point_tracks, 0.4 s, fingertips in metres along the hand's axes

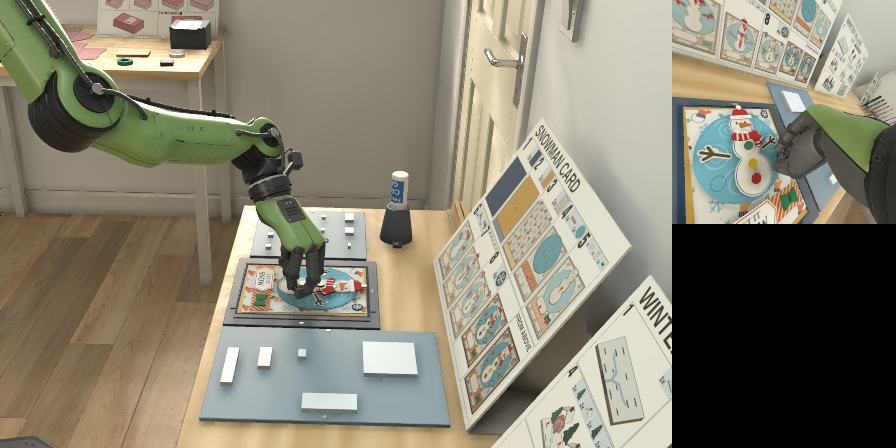R -57 93 1177, -9 92 38, 67 33 -66, 9, tips 16 33 125, 24 57 126, 7 59 125, -10 43 58. Base. Camera 645, 2 -89 -45
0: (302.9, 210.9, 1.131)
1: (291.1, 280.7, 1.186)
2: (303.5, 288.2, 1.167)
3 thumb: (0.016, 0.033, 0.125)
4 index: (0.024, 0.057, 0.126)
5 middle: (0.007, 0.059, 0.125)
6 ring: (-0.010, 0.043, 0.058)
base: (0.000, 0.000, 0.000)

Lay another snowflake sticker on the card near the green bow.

0: (298.6, 216.2, 1.128)
1: (292.6, 285.6, 1.185)
2: (301.0, 290.8, 1.172)
3 thumb: (0.016, 0.043, 0.122)
4 index: (0.023, 0.053, 0.124)
5 middle: (0.007, 0.055, 0.123)
